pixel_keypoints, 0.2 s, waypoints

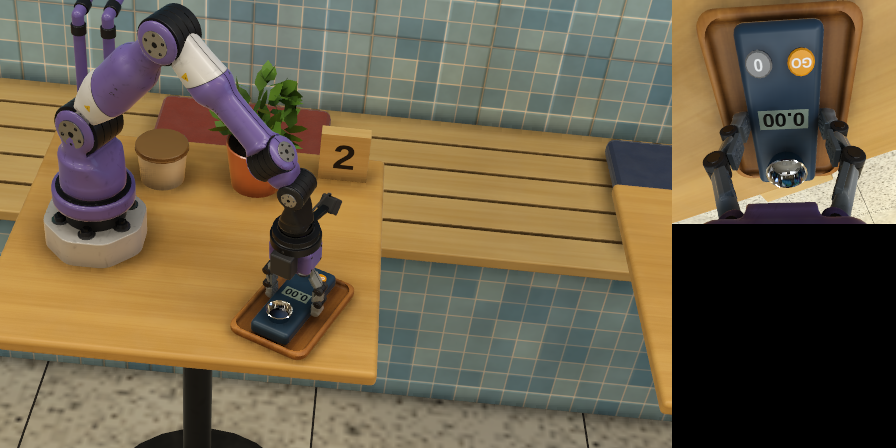R -59 105 1579, -4 72 69, 89 35 -31, 59. Camera 1108, 8 -77 -63

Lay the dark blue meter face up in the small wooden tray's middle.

R459521500430593501486628499
